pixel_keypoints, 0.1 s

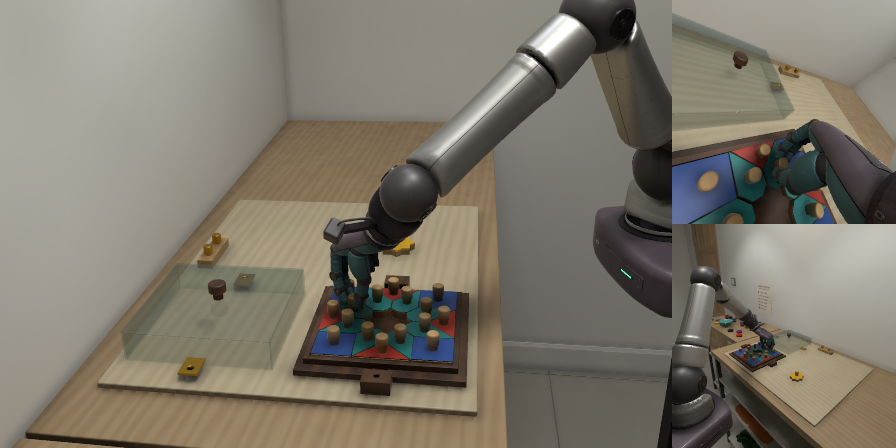R 26 113 1158, 2 91 41, -55 -33 77, 11, tips 15 33 125, 24 58 125, 7 60 125, -10 42 56, -22 42 51. Base. Camera 626, -4 -92 -40

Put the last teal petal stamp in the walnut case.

R515490496524604494509589499t500495500i500505500m500505500r500500500l500500500 B500500500
